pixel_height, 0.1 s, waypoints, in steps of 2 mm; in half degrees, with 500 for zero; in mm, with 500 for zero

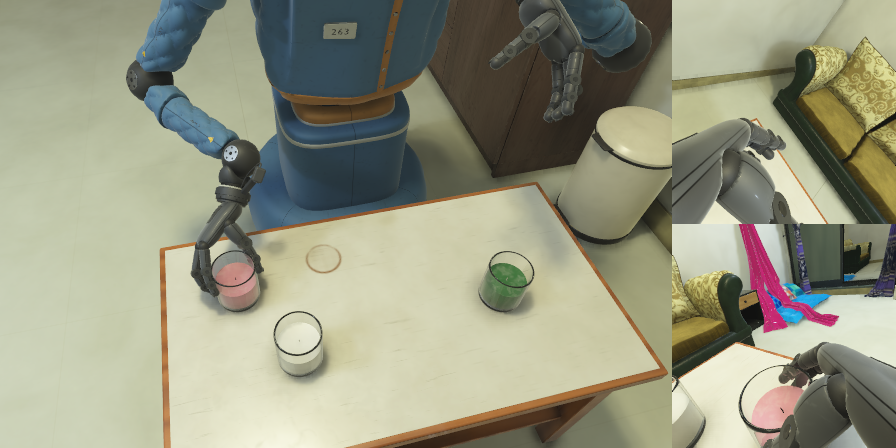R -177 770 506, 40 68 -62, -84 0 -54, 73, tips 16 3 125, 28 92 126, 6 93 125, -17 92 121. L 280 417 598, -52 45 -73, -84 -43 33, 96, tips 17 13 122, 29 -106 123, 6 -107 125, -18 -107 121. Camera 1281, 1 77 63, 100 -1 0

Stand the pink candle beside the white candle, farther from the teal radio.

R234276255500500500497t500499500i500501500m500501500r500501500 L530084432
